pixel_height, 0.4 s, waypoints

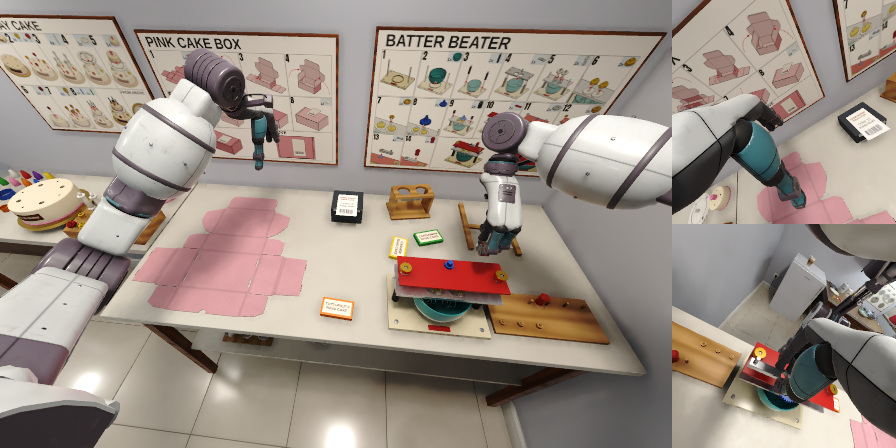R 371 502 409, 1 100 2, -18 2 -98, 15, tips 22 40 153, 33 73 154, 9 76 154. L -199 399 666, 0 100 0, -12 0 -99, 119, tips 21 13 152, 30 -130 154, 6 -130 154. Base. Camera 749, 0 73 68, 100 0 0

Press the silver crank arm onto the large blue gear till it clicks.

R458248237499490501486t502520494i498491497m499490496 L266149348500500500500 B500500500
